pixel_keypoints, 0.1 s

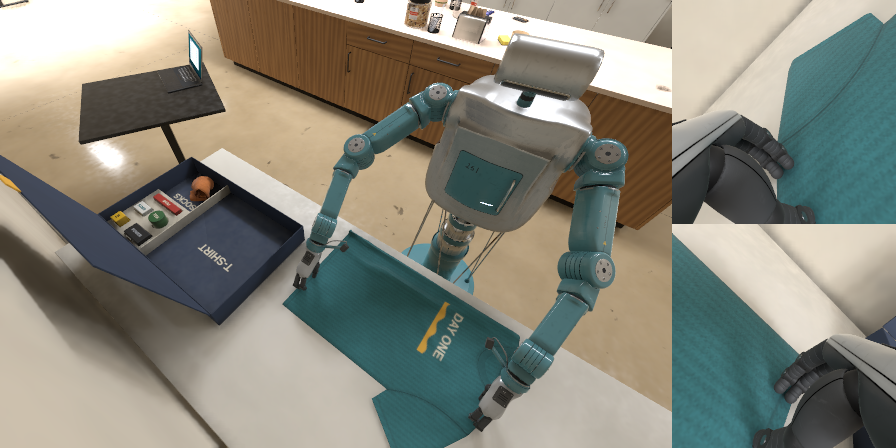R -95 199 1069, -3 64 77, -61 60 -52, 40, tips 15 19 125, 21 75 125, 4 74 125. L 389 502 834, -3 64 77, 62 -59 52, 41, tips 15 -19 125, 21 -75 125, 4 -75 125. Base. Camera 980, 1 -62 -78

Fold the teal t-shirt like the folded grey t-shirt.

R471556504477577501467592506t500500500i500500500m500500500 L658759505643759502636785508t500500500i500499499m500500500 B500500500
